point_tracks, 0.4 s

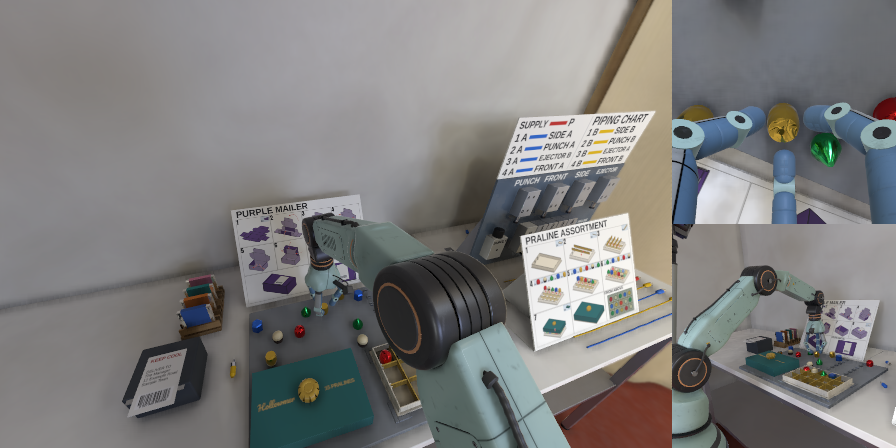R -36 231 693, 0 86 50, -96 15 -25, 34, tips 0 -24 147, 22 12 147, -22 13 146. Base. Camera 1460, 0 -86 -51
0: (321.4, 271.1, 0.633)
1: (331.6, 300.5, 0.700)
2: (313.6, 304.9, 0.687)
3: (0.000, -0.024, 0.147)
4: (0.022, 0.012, 0.147)
5: (-0.022, 0.013, 0.146)
base: (0.000, 0.000, 0.000)

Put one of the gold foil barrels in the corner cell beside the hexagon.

0: (321.5, 272.5, 0.635)
1: (329.2, 302.2, 0.701)
2: (316.2, 305.4, 0.691)
3: (0.000, -0.016, 0.147)
4: (0.015, 0.008, 0.147)
5: (-0.016, 0.009, 0.146)
